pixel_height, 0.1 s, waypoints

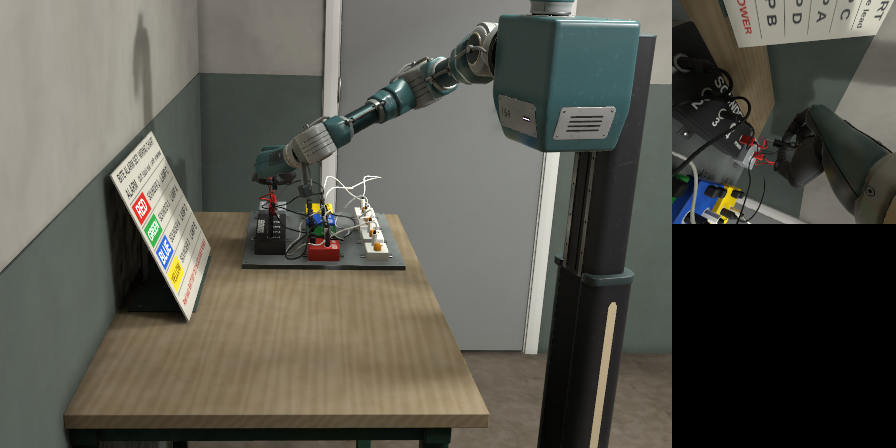R -133 461 1852, 2 59 81, -100 0 3, 1, tips 18 35 106, 19 56 108, 7 45 63, -10 43 56, -22 42 50. Base. Camera 591, 1 29 96, 100 -3 0

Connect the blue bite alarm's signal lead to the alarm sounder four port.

R272196093502498500499t500505498i501494497m500500500r500499501l500500500 B500500500
